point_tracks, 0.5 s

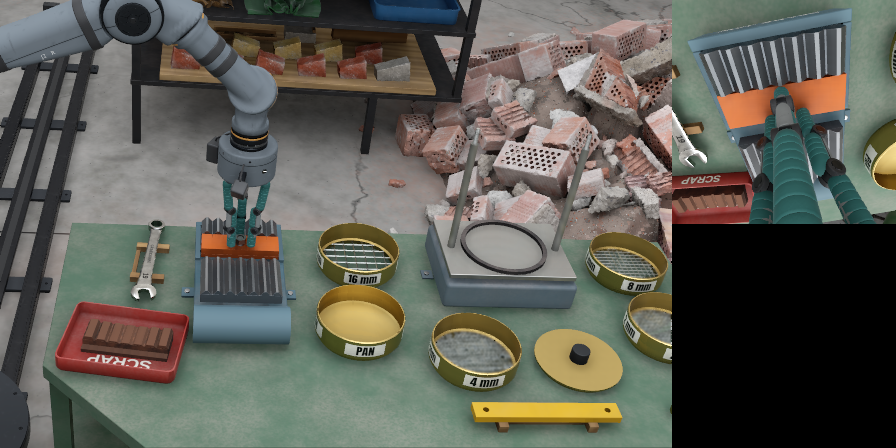R -172 22 1720, -12 81 57, 78 -28 57, 26. Camera 1842, 12 -81 -57
0: (244.6, 179.8, 1.651)
1: (229.4, 238.8, 1.707)
2: (250.4, 231.5, 1.733)

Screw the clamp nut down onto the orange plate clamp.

0: (244.5, 179.6, 1.651)
1: (232.3, 237.6, 1.711)
2: (247.5, 232.4, 1.730)
